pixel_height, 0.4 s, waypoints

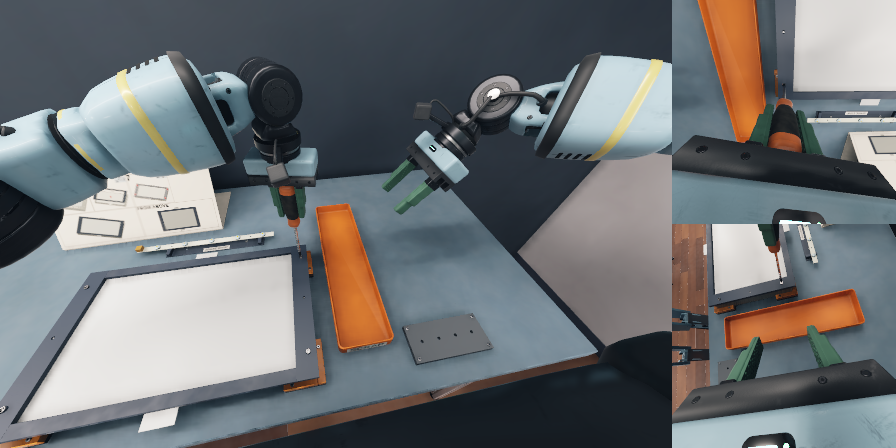R 119 278 361, -63 77 -11, -18 -1 98, 62. L -87 292 334, 1 100 0, -100 1 7, 29. Base. Head -10 45. Camera 493, 0 70 71, 100 0 0

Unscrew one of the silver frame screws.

R394195215 L292212193500553500471 B500500500
